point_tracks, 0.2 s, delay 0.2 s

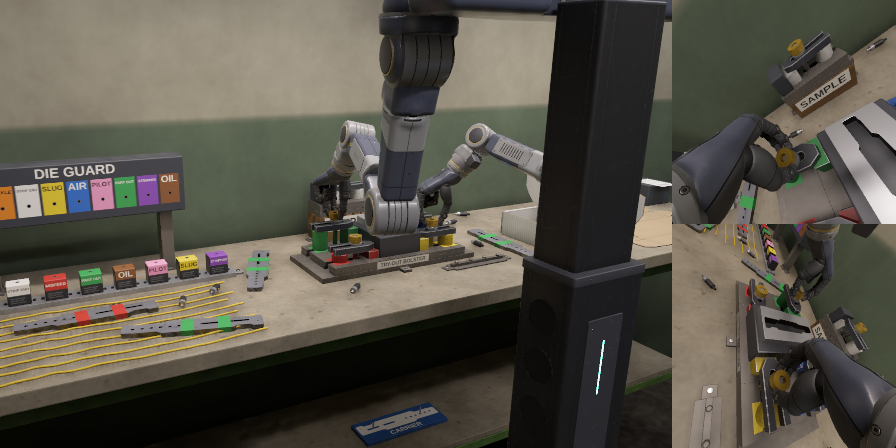R 248 -10 1578, -1 96 27, -99 -4 12, 22, tips 14 28 124, 24 66 126, 7 65 125, -10 40 60, -21 39 54. L 0 -28 1559, -1 96 26, 53 23 -82, 21, tips 16 -28 124, 24 -63 126, 6 -66 125, -10 -40 59, -21 -40 53. Base. Camera 518, 1 -96 -27
0: (433.8, 173.2, 1.546)
1: (439.7, 219.5, 1.575)
2: (423.1, 218.8, 1.580)
3: (0.014, 0.028, 0.124)
4: (0.024, 0.066, 0.126)
5: (0.007, 0.065, 0.125)
6: (-0.010, 0.040, 0.060)
7: (-0.021, 0.039, 0.054)
10: (335.4, 165.3, 1.527)
11: (339.2, 213.8, 1.542)
12: (330.6, 210.3, 1.576)
13: (0.016, -0.028, 0.124)
14: (0.024, -0.063, 0.126)
15: (0.006, -0.066, 0.125)
16: (-0.010, -0.040, 0.059)
17: (-0.021, -0.040, 0.053)
base: (0.000, 0.000, 0.000)

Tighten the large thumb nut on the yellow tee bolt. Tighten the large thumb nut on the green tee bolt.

0: (432.8, 173.0, 1.545)
1: (434.5, 220.1, 1.566)
2: (426.8, 217.9, 1.587)
3: (0.018, 0.050, 0.117)
4: (0.022, 0.053, 0.122)
5: (0.006, 0.056, 0.121)
6: (-0.010, 0.042, 0.056)
7: (-0.021, 0.040, 0.052)
10: (334.3, 165.6, 1.526)
11: (332.9, 213.6, 1.546)
12: (335.5, 211.0, 1.571)
13: (0.017, -0.049, 0.117)
14: (0.022, -0.053, 0.123)
15: (0.006, -0.055, 0.121)
16: (-0.010, -0.041, 0.057)
17: (-0.021, -0.041, 0.051)
